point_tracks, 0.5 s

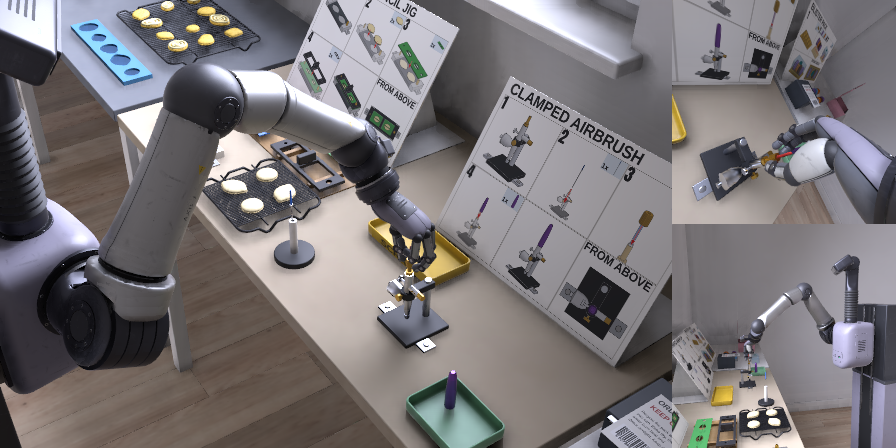R 111 52 1303, 1 79 61, 81 35 -47, 15, tips 13 26 104, 20 53 106, 5 54 106, -8 33 56. Base. Camera 972, -1 -80 -61
0: (413.4, 192.0, 1.230)
1: (399.7, 253.2, 1.311)
2: (419.9, 262.0, 1.295)
3: (0.013, 0.026, 0.104)
4: (0.020, 0.053, 0.106)
5: (0.005, 0.054, 0.106)
6: (-0.008, 0.033, 0.056)
base: (0.000, 0.000, 0.000)

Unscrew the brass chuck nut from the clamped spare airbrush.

0: (413.7, 191.8, 1.232)
1: (409.8, 252.3, 1.315)
2: (409.6, 263.0, 1.295)
3: (0.013, 0.031, 0.104)
4: (0.020, 0.047, 0.106)
5: (0.005, 0.048, 0.106)
